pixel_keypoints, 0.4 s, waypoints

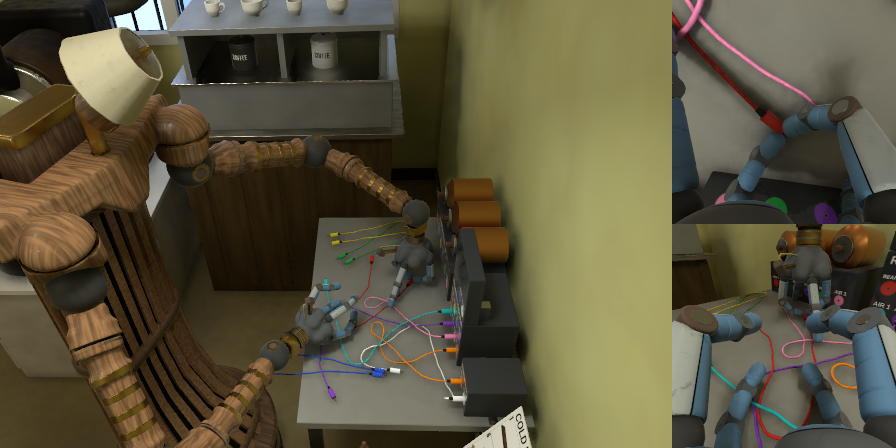R 25 234 1659, 68 -44 58, 52 85 4, 75, tips 0 -48 179, 47 0 178, 0 47 179, -47 0 179. L 254 185 1823, 5 77 64, -81 -34 47, 6, tips 0 12 163, 137 0 165, -1 -14 163, -136 0 165. Base. Camera 1328, -5 -77 -64

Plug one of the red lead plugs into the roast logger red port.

R480646500498592500516636500t500500500i501500501m499501500r500500500 L573528485570567485574571487t500487490i489500508m501520484r513500508 B500500500
